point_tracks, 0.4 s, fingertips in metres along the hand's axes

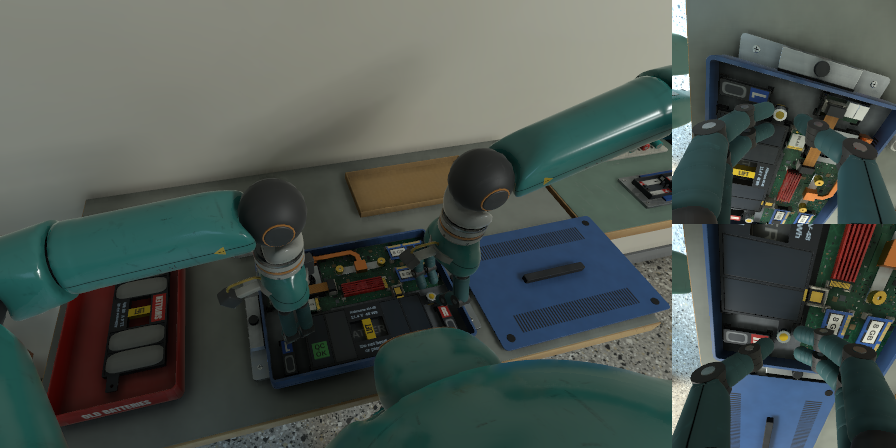R 158 103 624, -3 65 76, -44 -69 58, 19, tips 0 -19 145, 12 18 146, -12 17 147. L -71 141 588, -2 65 76, -44 -69 58, 19, tips 0 19 145, 12 -18 147, -12 -17 146. Base. Camera 592, 2 -65 -76
0: (453.4, 240.6, 0.533)
1: (441.2, 296.8, 0.612)
2: (426.7, 277.7, 0.635)
3 thumb: (0.000, -0.019, 0.145)
4 index: (0.012, 0.018, 0.146)
5 middle: (-0.012, 0.017, 0.147)
10: (281.3, 271.9, 0.497)
11: (283.4, 305.8, 0.599)
12: (293.0, 327.0, 0.577)
13 thumb: (0.000, 0.019, 0.145)
14 index: (0.012, -0.018, 0.147)
15 middle: (-0.012, -0.017, 0.146)
base: (0.000, 0.000, 0.000)

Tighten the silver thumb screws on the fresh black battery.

0: (453.5, 242.9, 0.536)
1: (443.4, 297.6, 0.617)
2: (425.0, 280.5, 0.637)
3 thumb: (0.000, -0.020, 0.146)
4 index: (0.012, 0.017, 0.146)
10: (282.5, 273.9, 0.499)
11: (282.2, 308.5, 0.600)
12: (296.2, 327.3, 0.580)
13 thumb: (0.000, 0.018, 0.145)
14 index: (0.012, -0.017, 0.147)
